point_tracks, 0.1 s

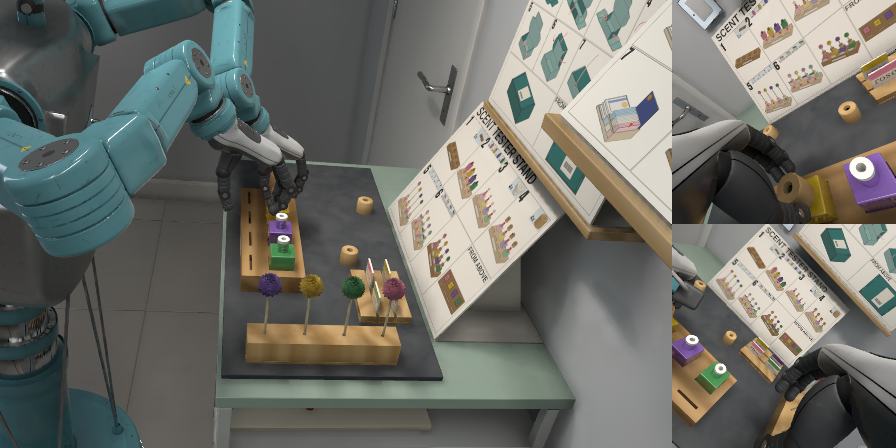R -125 -31 990, -13 85 51, 98 2 22, 50, tips 15 14 124, 24 79 125, 7 79 125. L -104 -62 1256, -13 85 51, -87 15 -47, 35, tips 15 -22 124, 23 -72 126, 6 -71 125. Base. Camera 715, 13 -85 -52
0: (256.1, 126.9, 0.928)
1: (226.1, 201.3, 0.982)
2: (273.8, 202.7, 0.997)
3: (0.015, 0.014, 0.124)
4: (0.024, 0.079, 0.125)
5: (0.007, 0.079, 0.125)
10: (285.1, 130.9, 1.194)
11: (265.8, 191.8, 1.243)
12: (292.5, 188.0, 1.269)
13: (0.015, -0.022, 0.124)
14: (0.023, -0.072, 0.126)
15: (0.006, -0.071, 0.125)
base: (0.000, 0.000, 0.000)

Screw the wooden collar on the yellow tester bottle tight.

0: (256.1, 126.9, 0.928)
1: (226.0, 201.4, 0.982)
2: (274.0, 202.7, 0.997)
10: (284.7, 131.6, 1.194)
11: (269.5, 195.4, 1.236)
12: (287.2, 185.6, 1.276)
14: (0.023, -0.071, 0.126)
15: (0.006, -0.072, 0.125)
